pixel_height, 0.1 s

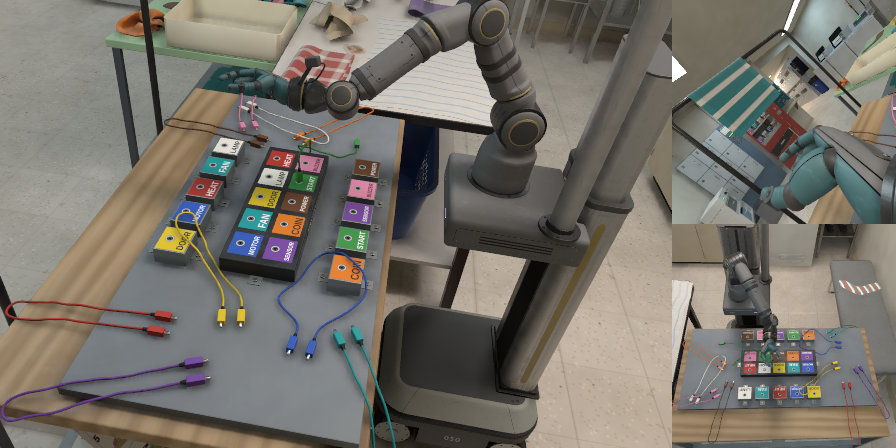R -158 488 990, -89 -7 -46, -46 10 88, 23, tips 13 15 105, 13 64 105, 5 36 62. Base. Camera 780, 6 63 77, 100 -9 0

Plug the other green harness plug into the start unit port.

R235076268481535494499t500500500m500500500 B500500500
